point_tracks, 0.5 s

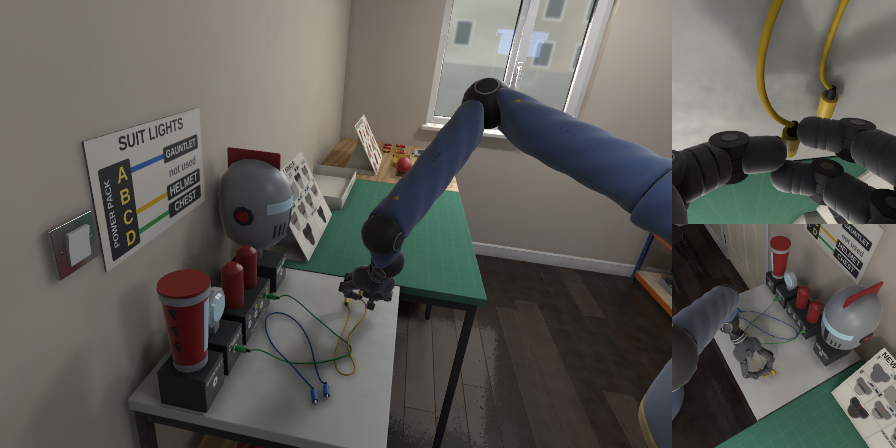R 76 200 1184, -16 44 88, -96 -29 -3, 0, tips 0 -10 158, 15 18 162, -15 2 157. Base. Camera 707, 8 -91 -41
0: (371.8, 279.7, 1.078)
1: (365.1, 294.1, 1.184)
2: (358.4, 292.1, 1.184)
3: (0.000, -0.010, 0.158)
4: (0.015, 0.018, 0.162)
5: (-0.015, 0.002, 0.157)
base: (0.000, 0.000, 0.000)

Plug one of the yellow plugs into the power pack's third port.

0: (364.3, 274.6, 1.058)
1: (353.7, 288.3, 1.165)
2: (346.9, 287.7, 1.160)
3: (0.000, -0.001, 0.153)
4: (0.015, 0.004, 0.156)
5: (-0.015, 0.001, 0.156)
